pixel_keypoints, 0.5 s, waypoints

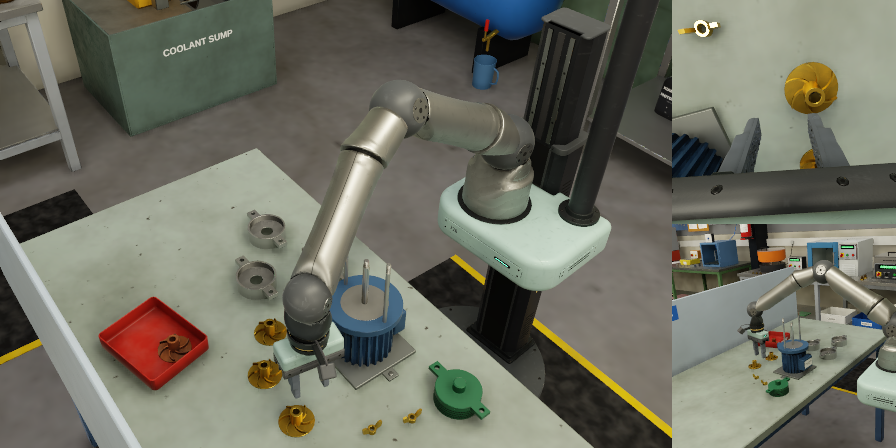R -46 282 1257, -1 75 66, -90 29 -33, 44. Base. Camera 1117, 1 -75 -66

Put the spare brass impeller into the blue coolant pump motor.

R457706497475755500444783494 B500500500
